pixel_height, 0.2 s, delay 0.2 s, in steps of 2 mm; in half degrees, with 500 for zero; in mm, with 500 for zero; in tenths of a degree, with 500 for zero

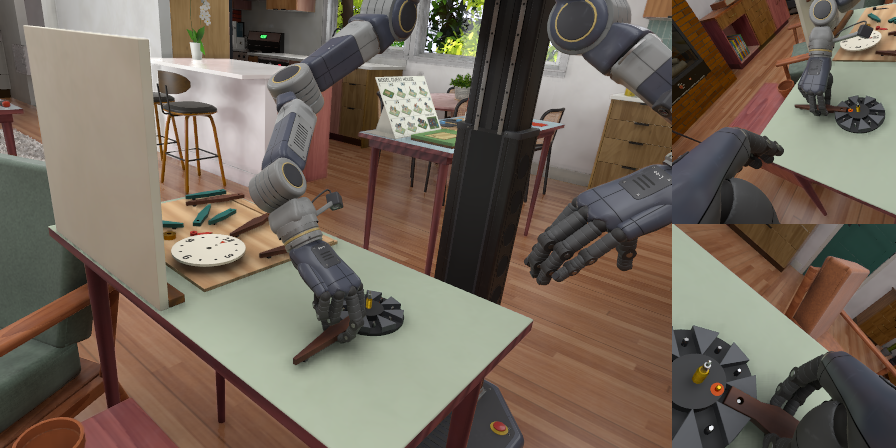R 29 418 624, 5 100 -6, 74 -7 -67, 22, tips 15 27 125, 24 64 125, 6 64 125, -10 43 56, -22 41 51. L 308 233 515, -3 97 26, 99 0 13, 96, tips 15 12 123, 21 -106 124, 4 -106 125, -13 -107 122, -28 -104 102. Base. Camera 1217, 2 37 93, 100 -6 0

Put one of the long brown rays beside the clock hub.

R337329398505500507486t501516496i498491498m500494498r500500500l501499501 L580261492
